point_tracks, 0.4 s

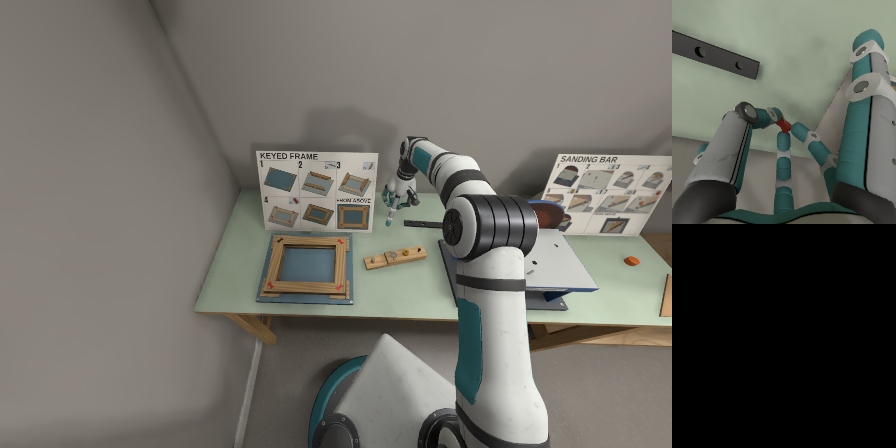R 228 -78 883, -4 59 81, -78 -53 34, 20, tips 0 -18 147, 102 -33 138, 10 14 147, -11 14 147, -102 -33 138. Base. Camera 735, 0 -60 -80
0: (401.8, 180.3, 0.785)
1: (397.6, 205.5, 0.876)
2: (388.8, 200.5, 0.889)
3: (0.000, -0.018, 0.147)
4: (0.102, -0.033, 0.138)
5: (0.010, 0.014, 0.147)
6: (-0.011, 0.014, 0.147)
7: (-0.102, -0.033, 0.138)
base: (0.000, 0.000, 0.000)

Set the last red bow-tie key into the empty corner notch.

0: (407.0, 190.5, 0.713)
1: (399.6, 210.4, 0.819)
2: (393.9, 206.4, 0.825)
3: (0.000, -0.013, 0.144)
4: (0.095, -0.031, 0.143)
5: (0.007, 0.009, 0.144)
6: (-0.008, 0.010, 0.144)
7: (-0.096, -0.031, 0.142)
